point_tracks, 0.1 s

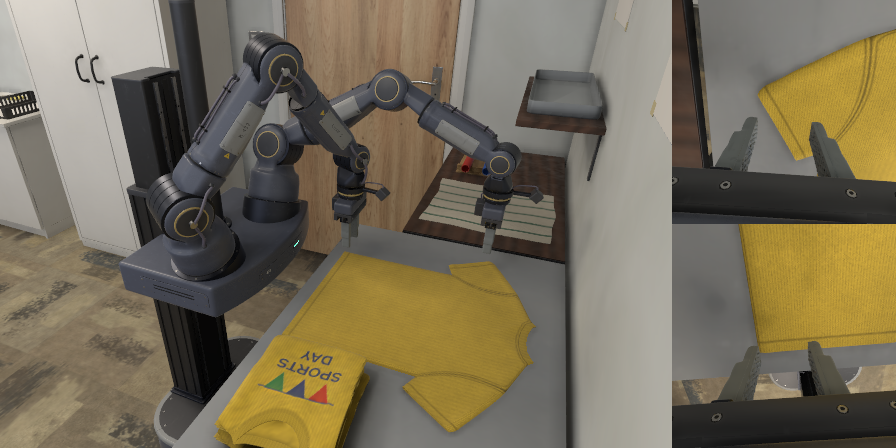R 37 35 1220, 0 88 48, -39 44 -81, 45. L 386 48 1181, 1 87 49, -39 45 -80, 50. Base. Camera 693, -1 -88 -48
0: (349.8, 194.6, 1.162)
1: (353.7, 230.6, 1.246)
2: (344.6, 242.3, 1.193)
10: (495.3, 199.2, 1.122)
11: (485.8, 248.6, 1.153)
12: (489.4, 235.3, 1.209)
base: (0.000, 0.000, 0.000)

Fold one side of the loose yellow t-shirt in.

0: (349.4, 199.8, 1.174)
1: (353.4, 235.2, 1.257)
2: (344.7, 246.5, 1.207)
10: (496.6, 206.5, 1.130)
11: (487.1, 255.3, 1.161)
12: (490.5, 242.5, 1.215)
